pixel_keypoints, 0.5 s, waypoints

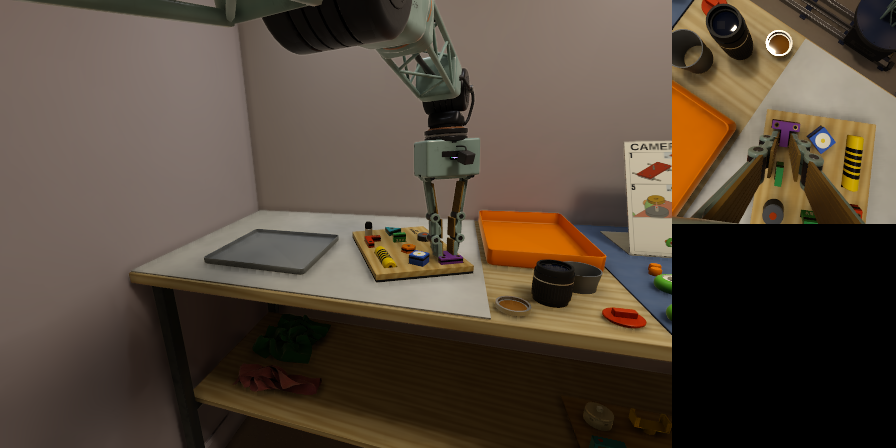R 252 53 775, 5 98 19, -99 8 -11, 21. Base. Camera 327, -4 -96 -29

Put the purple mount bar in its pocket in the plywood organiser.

R608419475 B500500500
